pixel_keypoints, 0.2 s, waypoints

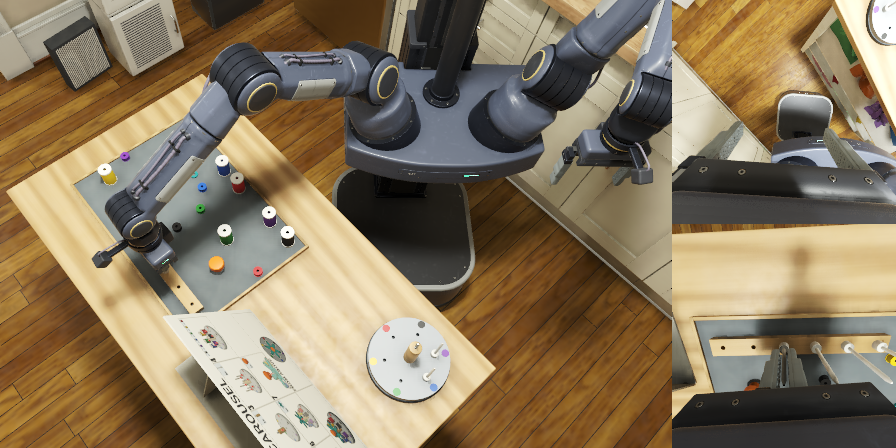R -369 82 1197, -4 45 89, -70 -65 29, 10. L 471 -87 1067, -5 45 89, -100 -1 -4, 110. Base. Camera 1185, 5 -45 -89

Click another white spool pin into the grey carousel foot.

R311520500328562501322552499 L779374500 B500500500
